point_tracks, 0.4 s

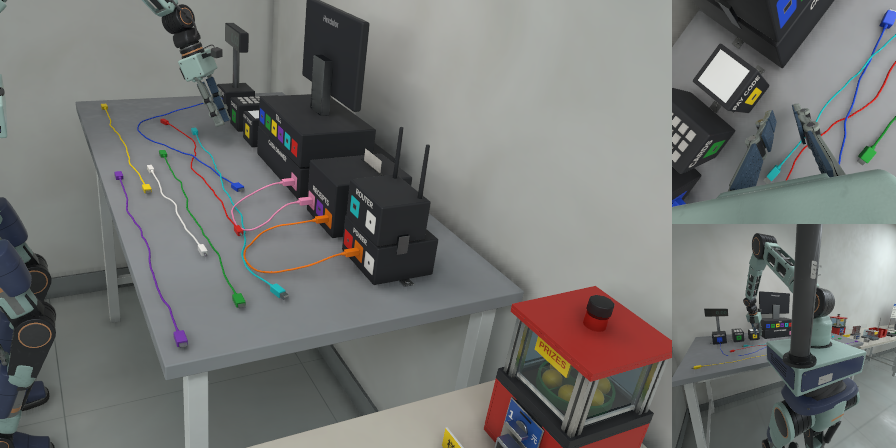R -327 -305 1865, 35 88 33, -24 42 -87, 32. Base. Camera 1547, 8 -89 -46
0: (202.0, 75.0, 1.825)
1: (223.2, 112.8, 1.887)
2: (216.0, 117.9, 1.842)
base: (0.000, 0.000, 0.000)

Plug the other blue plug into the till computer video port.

0: (209.3, 84.3, 1.748)
1: (230.9, 124.9, 1.799)
2: (219.4, 129.9, 1.757)
